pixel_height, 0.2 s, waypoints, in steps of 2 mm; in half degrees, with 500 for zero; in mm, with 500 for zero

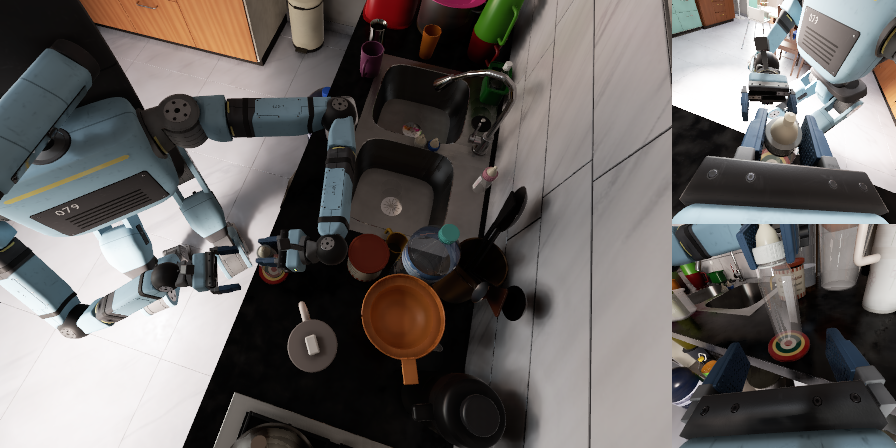R -263 889 238, 98 8 16, 16 0 -99, 94. L -167 798 254, -97 26 3, 3 0 100, 40. Camera 1871, 1 92 38, 100 -1 0

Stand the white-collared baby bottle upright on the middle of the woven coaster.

R234267491501501500500 L264253528500500500494
